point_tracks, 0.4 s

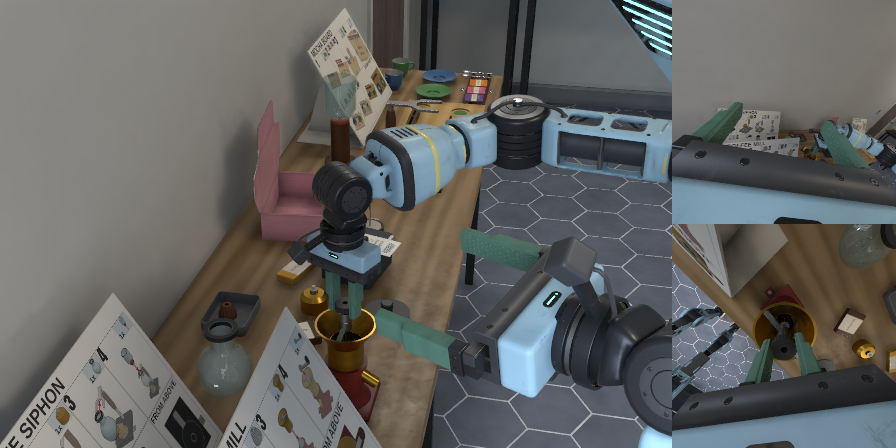R 14 131 1373, 2 87 50, -78 -29 55, 31. L 81 47 702, -75 -25 61, 64 -52 57, 110. Base. Camera 1792, -2 -87 -50
0: (342.2, 240.5, 1.314)
1: (356.3, 310.5, 1.359)
2: (331.5, 299.5, 1.387)
10: (569.0, 329.4, 0.629)
11: (477.2, 238.8, 0.739)
12: (386.3, 327.8, 0.665)
base: (0.000, 0.000, 0.000)

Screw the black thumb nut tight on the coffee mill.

0: (342.7, 240.0, 1.315)
1: (363.5, 307.0, 1.367)
2: (325.2, 301.4, 1.383)
10: (568.9, 328.9, 0.630)
11: (477.2, 238.5, 0.740)
12: (386.4, 327.4, 0.666)
